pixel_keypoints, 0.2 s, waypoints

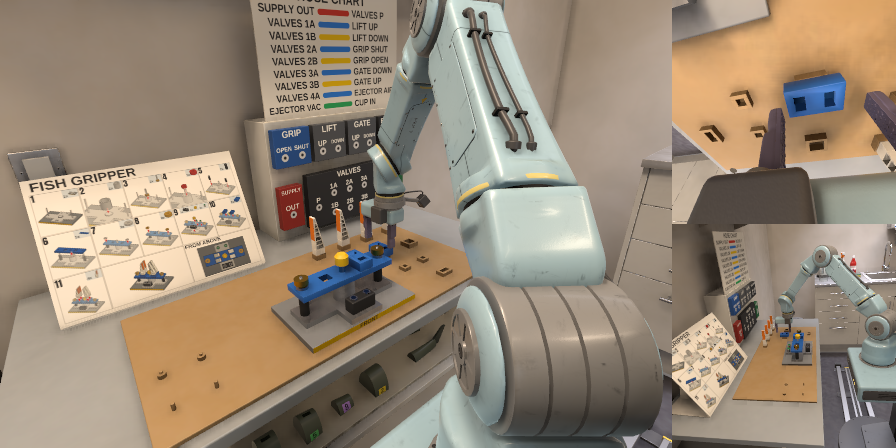R 125 42 821, 6 93 37, -59 -26 76, 69. Base. Camera 410, -6 -93 -37

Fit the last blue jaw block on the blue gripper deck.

R552462508565543511540526504 B500500500
